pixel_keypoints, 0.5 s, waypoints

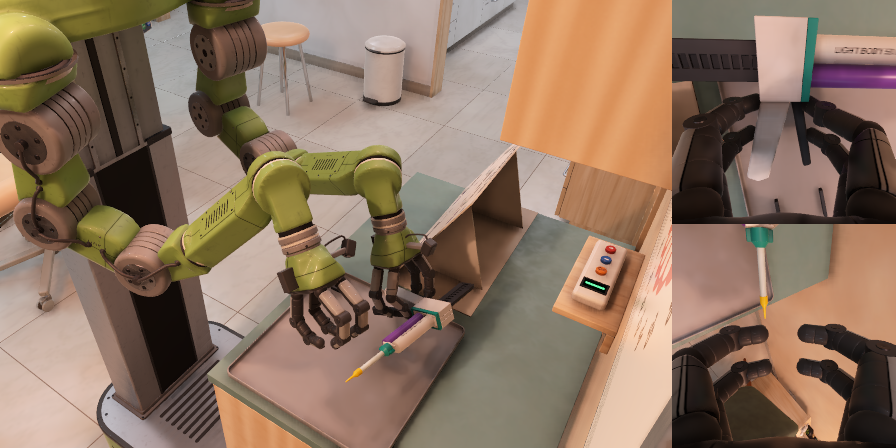R 5 176 825, 35 93 8, 60 -16 -78, 24, tips 19 -20 131, 18 20 131, -18 20 131, -18 -20 131. L 131 148 1017, 24 93 28, -72 36 -59, 34, tips 19 22 144, 18 -28 147, -18 -36 147, -18 30 145. Base. Camera 1597, 0 -79 -61

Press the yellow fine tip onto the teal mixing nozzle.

R452552477471667480490668475t500500500i500500500m500500500r500501500 L563566494553650529567636519t500473488i498542480m498545482r498462485 B500500500
